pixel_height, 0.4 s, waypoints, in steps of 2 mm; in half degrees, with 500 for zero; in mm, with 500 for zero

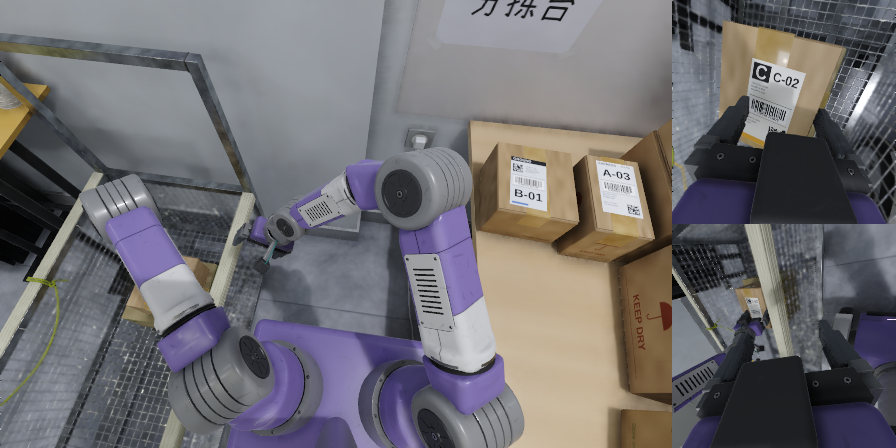R -196 775 328, -54 84 8, 83 54 -12, 94. L -490 989 297, -32 91 25, 93 35 -9, 94. Camera 1430, 0 89 45, 100 0 0

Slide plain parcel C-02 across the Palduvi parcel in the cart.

R256245327 L163281221500498500500
